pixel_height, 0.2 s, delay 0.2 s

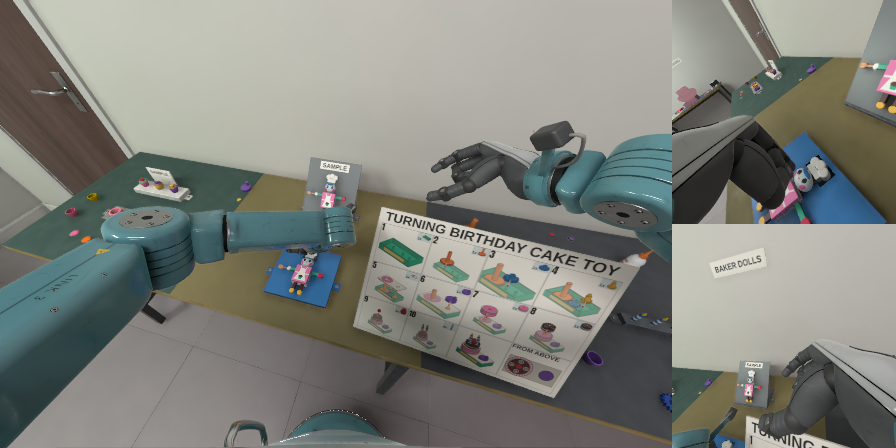R 171 257 331, -72 64 26, 34 0 94, 41, tips 15 8 124, 15 85 126, 6 43 74. L -82 534 378, 6 98 16, 95 0 -32, 0, tips 22 -45 81, 17 -49 125, 6 -43 75. Base. Head 0 48. Camera 605, 0 74 67, 100 0 0

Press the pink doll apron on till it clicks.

R436179348t500499500i500500500m500500500 L302257069507521499500t499501499i499501499m499500500 B500500500 E500500
